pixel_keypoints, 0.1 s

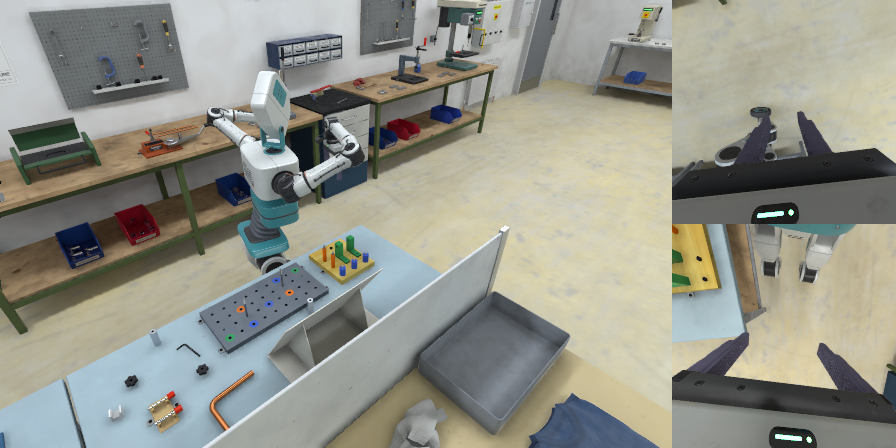R -14 -271 1978, 1 83 56, -44 -49 75, 128. L -376 -389 2314, 2 83 56, 81 -34 48, 50. Base. Camera 1147, -2 -83 -56

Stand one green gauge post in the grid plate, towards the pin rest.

R496389500503430500490413500 L436376500443401500433406500 B500500484
